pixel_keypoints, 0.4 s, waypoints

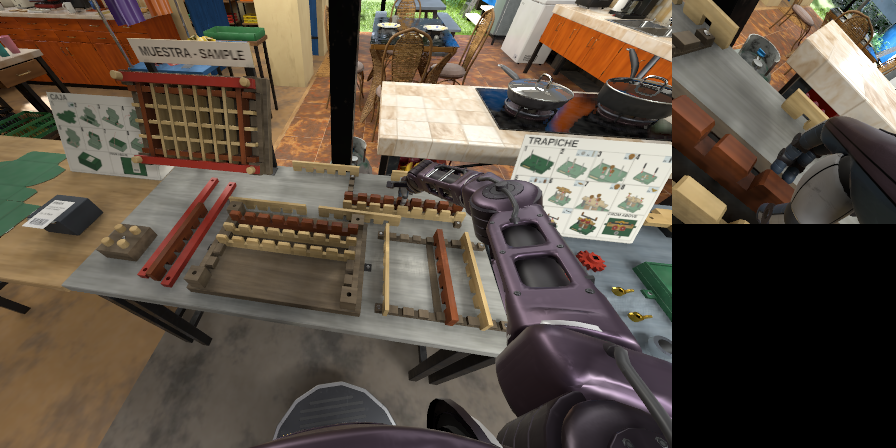R 227 -86 799, 1 64 76, 14 -76 64, 26, tips 13 20 105, 20 58 106, 5 59 105, -8 34 56, -18 32 50. Base. Camera 606, 0 -64 -76

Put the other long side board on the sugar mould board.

R573418501565466505565456496t500506500i500494500m500495500r500500500l500500500
